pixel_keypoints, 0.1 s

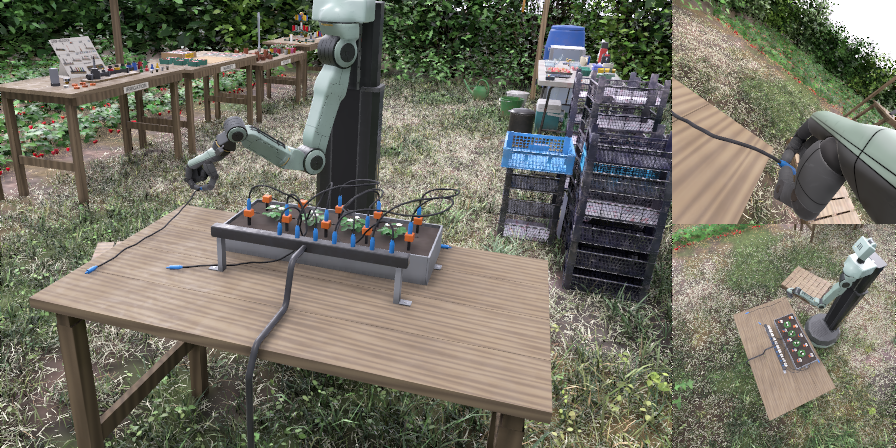R -476 -116 2074, -6 94 35, -96 -15 25, 0, tips 20 44 127, 25 67 131, 8 54 76, -14 52 68. Base. Camera 1507, 3 -93 -38

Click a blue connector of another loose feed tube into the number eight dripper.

R369386486373438482365437482t507522489i505478484m500500501r500500500 B500500500
